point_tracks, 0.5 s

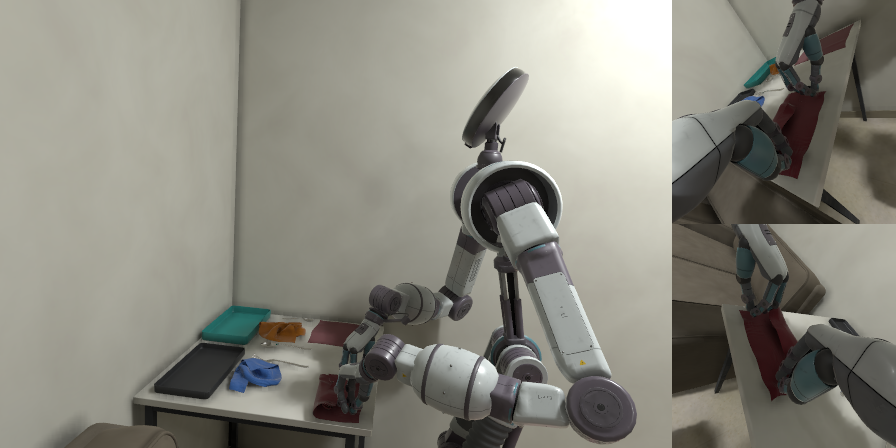R 68 474 1434, -6 99 14, -80 4 -60, 0, tips 21 55 150, 30 67 154, 7 67 152. L 44 501 1246, -13 96 23, 57 26 -78, 0, tips 22 -53 151, 30 -67 154, 6 -66 153. Base. Camera 704, 6 -99 -14
0: (359.2, 337.2, 1.416)
1: (359.0, 372.8, 1.440)
2: (354.1, 374.3, 1.428)
3: (0.021, 0.055, 0.150)
4: (0.030, 0.067, 0.154)
5: (0.007, 0.067, 0.152)
10: (357.0, 367.0, 1.218)
11: (353.1, 408.2, 1.238)
12: (348.8, 404.0, 1.254)
13: (0.022, -0.053, 0.151)
14: (0.030, -0.067, 0.154)
15: (0.006, -0.066, 0.153)
base: (0.000, 0.000, 0.000)

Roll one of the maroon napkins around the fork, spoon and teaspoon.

0: (357.6, 331.1, 1.418)
1: (357.4, 366.8, 1.441)
2: (352.5, 368.2, 1.429)
3: (0.021, 0.055, 0.152)
4: (0.030, 0.062, 0.154)
5: (0.006, 0.066, 0.154)
10: (354.6, 360.7, 1.214)
11: (350.9, 402.1, 1.235)
12: (346.5, 397.9, 1.250)
13: (0.023, -0.066, 0.149)
14: (0.029, -0.055, 0.151)
15: (0.006, -0.059, 0.152)
